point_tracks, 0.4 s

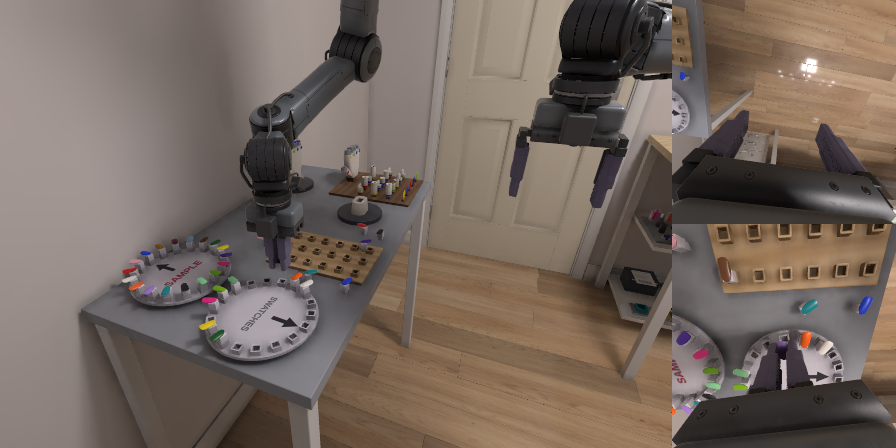R -110 73 725, 2 88 47, 96 11 -25, 13. L 312 -47 527, 2 88 47, 92 17 -36, 94. Base. Camera 477, -2 -88 -47
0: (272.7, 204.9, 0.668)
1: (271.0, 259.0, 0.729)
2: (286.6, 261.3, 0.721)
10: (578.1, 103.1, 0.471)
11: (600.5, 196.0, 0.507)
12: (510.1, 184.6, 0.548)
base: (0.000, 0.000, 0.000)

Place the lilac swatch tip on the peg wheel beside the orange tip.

0: (273.8, 216.3, 0.679)
1: (274.9, 269.2, 0.738)
2: (284.3, 270.7, 0.733)
10: (578.2, 103.3, 0.471)
11: (600.6, 196.1, 0.507)
12: (510.2, 184.8, 0.548)
